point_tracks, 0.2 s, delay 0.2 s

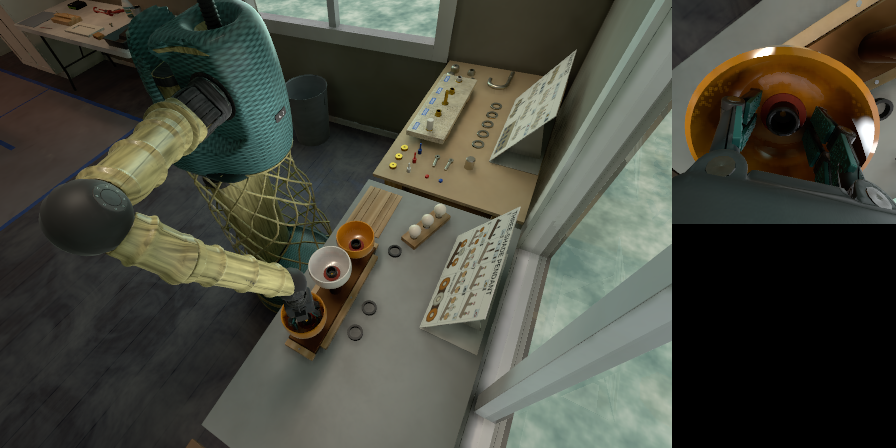R -96 298 1060, 10 60 79, 97 -25 7, 64. Base. Camera 1144, -10 -60 -80
0: (297.6, 300.8, 0.966)
1: (292.0, 320.2, 1.058)
2: (317.7, 313.1, 1.063)
base: (0.000, 0.000, 0.000)

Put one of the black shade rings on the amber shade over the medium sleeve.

0: (296.5, 298.7, 0.951)
1: (290.8, 318.5, 1.043)
2: (316.9, 311.3, 1.049)
